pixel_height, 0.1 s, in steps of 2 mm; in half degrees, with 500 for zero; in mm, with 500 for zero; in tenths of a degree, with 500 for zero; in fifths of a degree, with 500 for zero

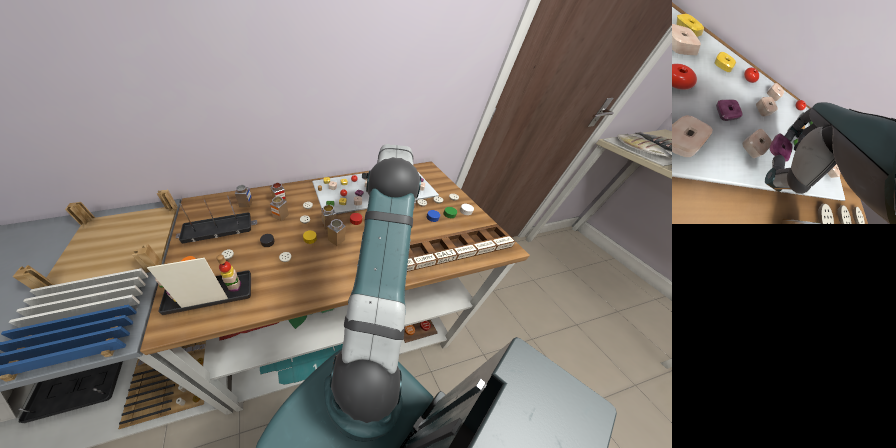R 191 619 833, 7 100 1, 12 -2 99, 15, tips 18 25 106, 18 67 108, 6 44 67. Base. Head -42 44. Camera 1521, 0 69 72, 100 0 0

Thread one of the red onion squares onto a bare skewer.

R371188462500493500485t500502499i501494498m500500497 B500500500
